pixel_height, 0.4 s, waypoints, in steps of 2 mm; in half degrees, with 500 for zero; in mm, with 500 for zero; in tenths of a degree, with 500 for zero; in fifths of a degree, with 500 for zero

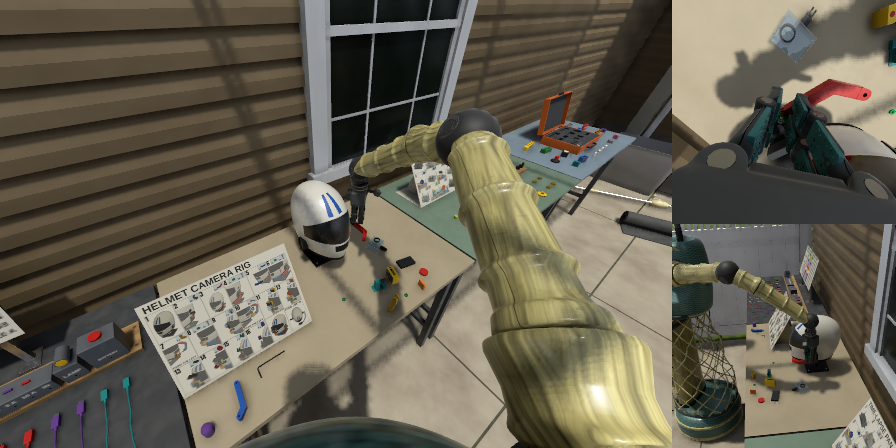R 91 698 870, 1 100 0, -24 1 -97, 16. Base. Head -15 40. Camera 1683, 0 64 76, 100 0 0

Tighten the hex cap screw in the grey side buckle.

R356215492500403500500 B500500500
